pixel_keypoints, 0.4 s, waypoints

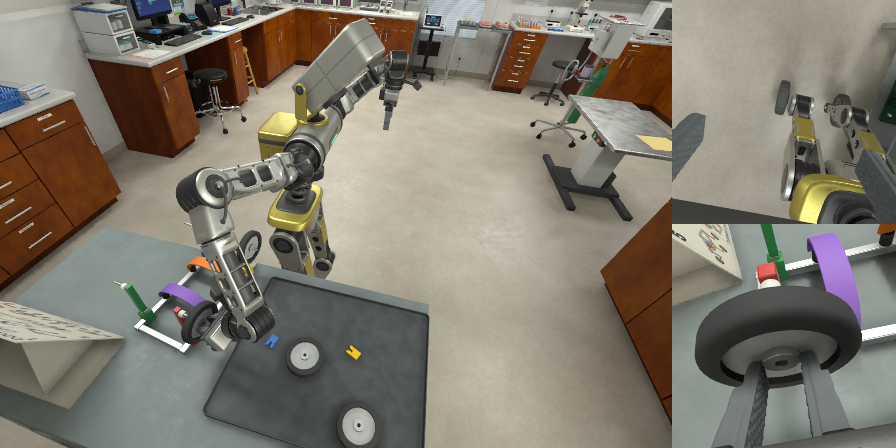R -324 254 777, -75 22 62, 39 -61 69, 25. L 199 -397 1185, -5 74 67, -23 65 -73, 110. Base. Camera 883, 5 -74 -67

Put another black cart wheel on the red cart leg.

R394645504366652515371642493 L556296500 B500500500
